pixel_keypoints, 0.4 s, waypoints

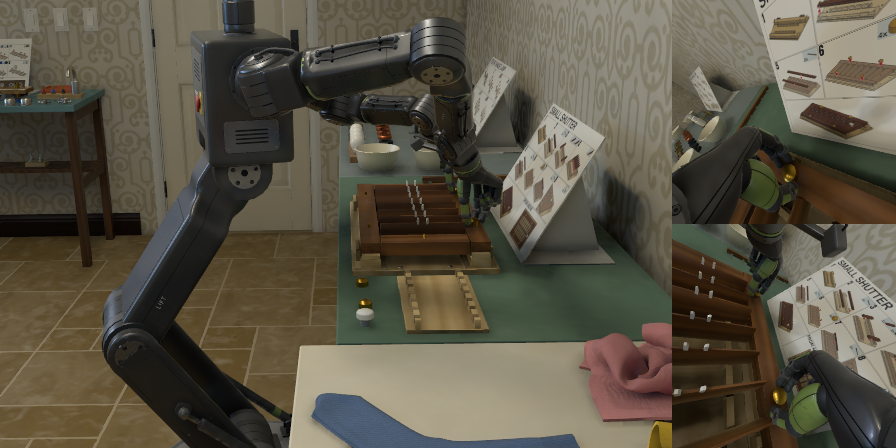R 291 -12 1759, 3 95 31, 64 -25 72, 26, tips 15 26 124, 24 67 125, 6 67 125, -10 40 66, -22 39 59. L 292 -92 2004, 4 95 30, -64 25 -72, 27, tips 15 -26 125, 24 -68 126, 6 -68 125, -10 -40 66, -22 -39 60. Base. Camera 588, -2 -95 -30

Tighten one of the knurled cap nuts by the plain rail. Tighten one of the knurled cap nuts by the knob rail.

R638408500631495498642485502t500500500i500500500m500499500r500501499l500500499 L620370501615445502622440501t500500500i500500500m500500500r500500500l500500500 B500500500
